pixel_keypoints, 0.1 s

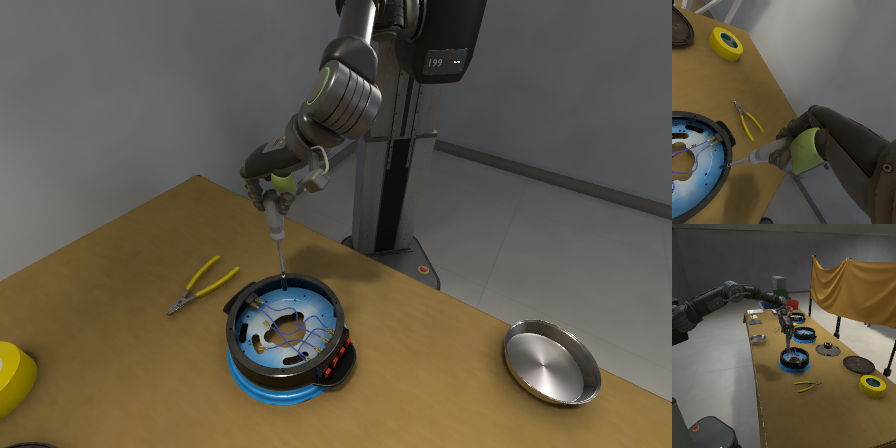R -101 -33 517, -1 65 76, -94 -25 21, 18, tips 19 32 113, 25 65 113, 9 66 114, -12 41 61, -26 46 51. Camera 579, 2 -75 -66

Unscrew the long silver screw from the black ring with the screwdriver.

R423375506443471508429466502t504538479i498481494m497481492r500500500l500500500
